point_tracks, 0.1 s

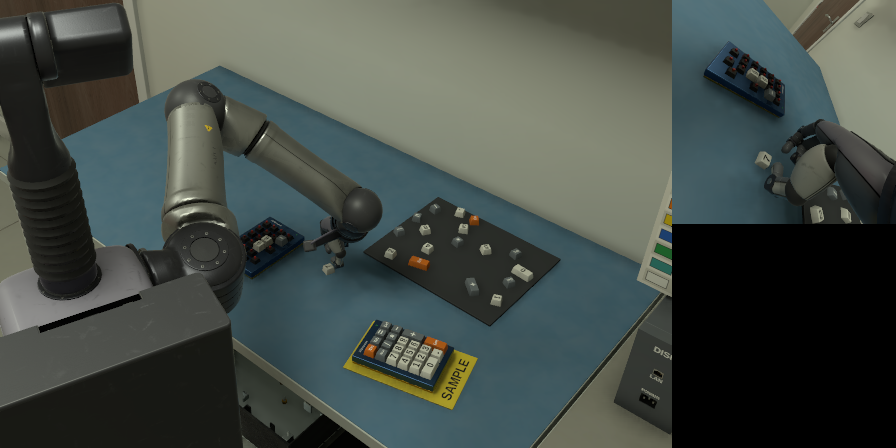R -6 62 1460, -1 78 62, -31 -59 74, 8, tips 14 25 90, 15 55 92, 5 37 63, -8 34 56. Base. Camera 1787, 1 -78 -62
0: (332.0, 203.9, 1.385)
1: (334.2, 262.7, 1.449)
2: (329.2, 252.8, 1.470)
3: (0.014, 0.025, 0.090)
4: (0.015, 0.055, 0.092)
5: (0.005, 0.037, 0.063)
6: (-0.008, 0.034, 0.056)
base: (0.000, 0.000, 0.000)

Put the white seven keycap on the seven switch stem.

0: (331.8, 204.0, 1.389)
1: (335.2, 262.3, 1.454)
2: (327.8, 253.2, 1.473)
4: (0.015, 0.055, 0.091)
5: (0.005, 0.037, 0.062)
6: (-0.009, 0.034, 0.055)
